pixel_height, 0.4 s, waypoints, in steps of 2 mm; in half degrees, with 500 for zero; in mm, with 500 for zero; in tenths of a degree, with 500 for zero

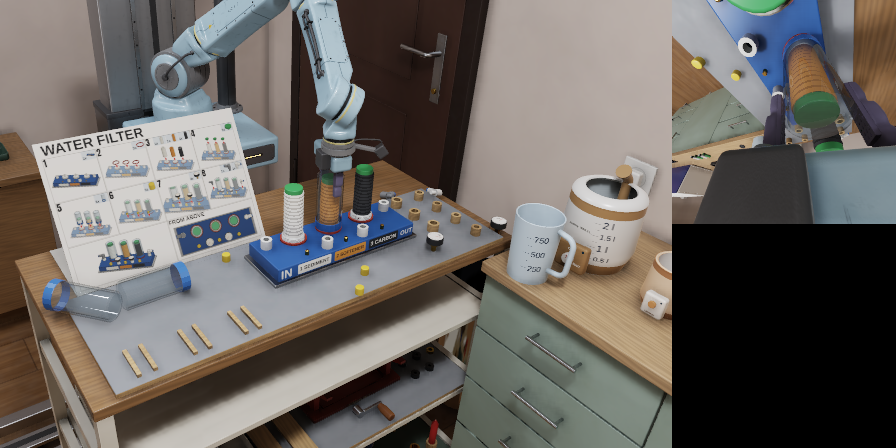R 32 624 1196, 1 100 0, -41 0 91, 57. Base. Camera 1584, 3 51 86, 100 -5 0

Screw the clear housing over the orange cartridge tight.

R323188479501605503494 B500500500
